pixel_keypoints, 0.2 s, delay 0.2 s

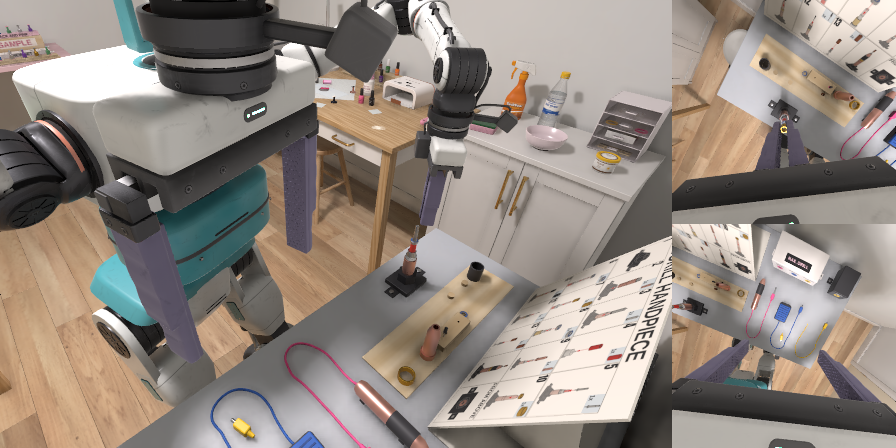R -72 48 313, -4 79 61, -52 51 -69, 128. L 170 -16 697, -4 79 61, -10 60 -79, 11. Base. Camera 588, 4 -79 -61

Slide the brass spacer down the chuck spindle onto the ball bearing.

L597401503585492509584483497
